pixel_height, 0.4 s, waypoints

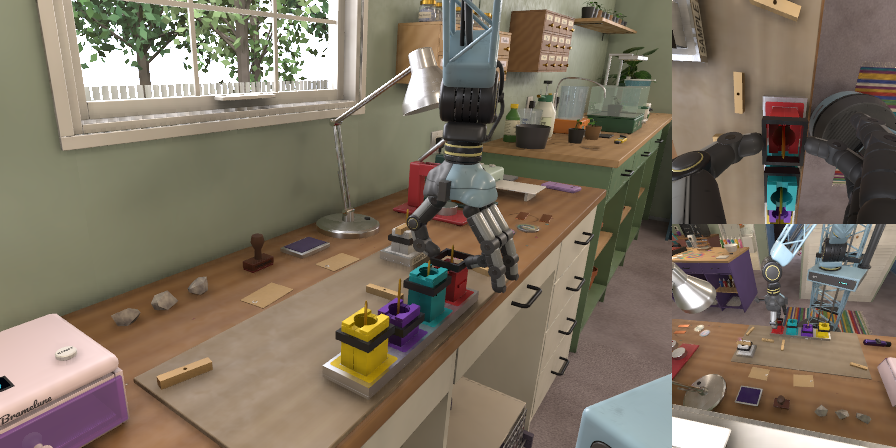R 206 322 770, -1 100 0, 78 0 -62, 48, tips 0 -37 159, 30 95 176, 0 35 161, -30 95 176. Camera 415, 0 32 95, 100 -1 0

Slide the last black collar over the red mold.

R450266079500500500486t500505499i500500500m500492498r500500500
